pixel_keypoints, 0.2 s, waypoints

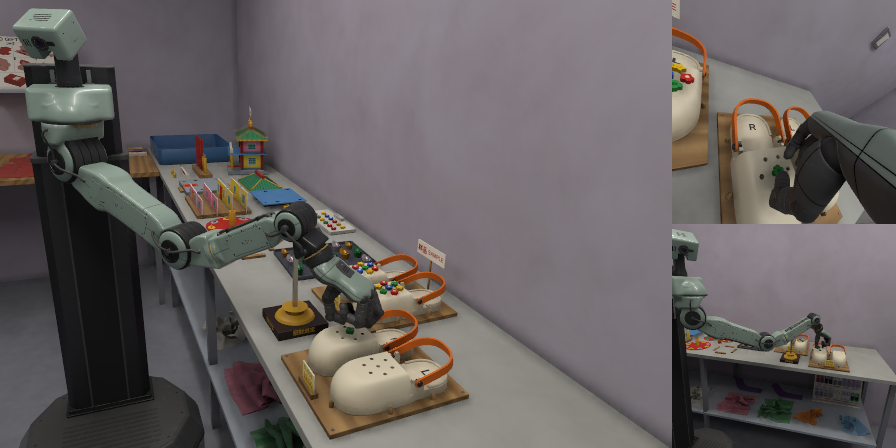R 33 223 1113, -3 95 32, 94 14 -30, 11, tips 22 35 128, 24 78 130, 8 53 88, -13 48 78. Base. Camera 667, 4 -94 -33

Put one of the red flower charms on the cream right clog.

R516546490505621491522626488t501499500i500502500m500500502r500500501 B500500500
